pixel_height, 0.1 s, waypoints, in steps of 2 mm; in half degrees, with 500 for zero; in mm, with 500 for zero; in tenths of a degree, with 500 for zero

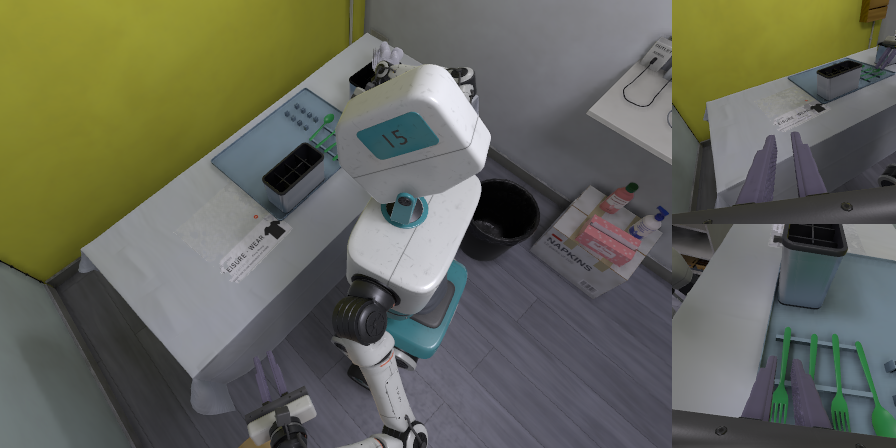R 43 1175 992, -46 73 -50, -74 0 67, 20. L -173 943 150, -38 44 81, 91 0 42, 20. Base. Camera 1990, -1 88 47, 100 1 0

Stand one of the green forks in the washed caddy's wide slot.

R349138401500500500500 L264360523500500500500 B500500500
